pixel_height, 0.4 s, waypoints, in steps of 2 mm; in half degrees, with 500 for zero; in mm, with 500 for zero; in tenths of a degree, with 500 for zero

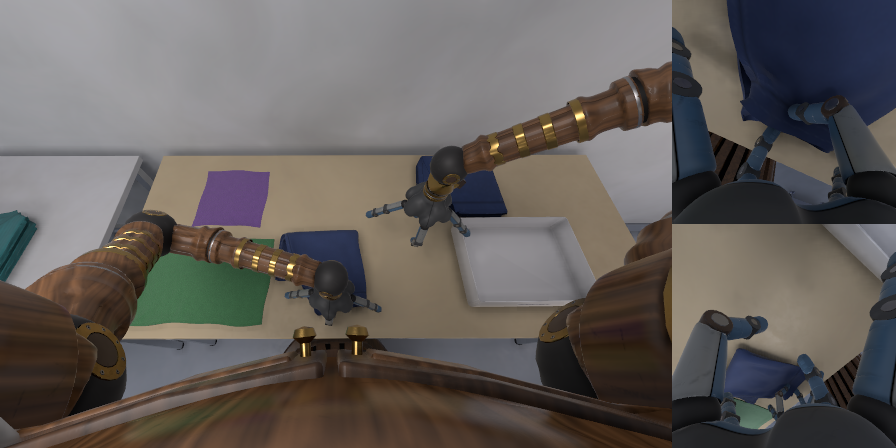R 245 740 382, 0 100 -1, -22 -1 -98, 70, tips 0 -45 179, 146 0 158, 0 45 179, -146 0 157. L -11 887 181, 0 100 1, 15 -1 99, 23, tips 0 22 175, 144 0 159, 0 -21 175, -144 0 159. Base. Camera 1706, 0 88 47, 100 0 0

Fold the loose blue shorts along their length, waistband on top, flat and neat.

R415225483500500500501t500500500i500500500m500500501r500500500 L332302408500500500477t500481490i486500510m500528483r513500509 B501500500
